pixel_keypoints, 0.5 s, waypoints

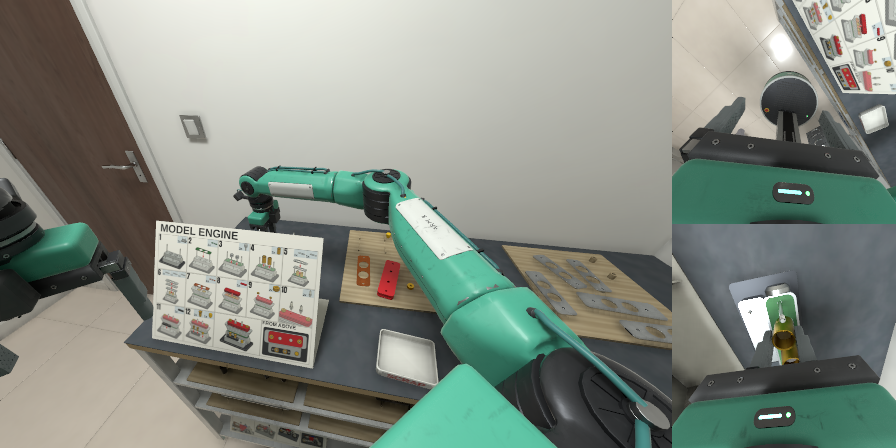R -223 46 764, 2 80 60, 24 -59 77, 31. L -293 123 256, 0 84 55, 85 -29 45, 110. Base. Head -32 33. Camera 562, 0 -84 -55

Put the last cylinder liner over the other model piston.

R429472516432524510438514502 L157539496313621498158708497 B500500500
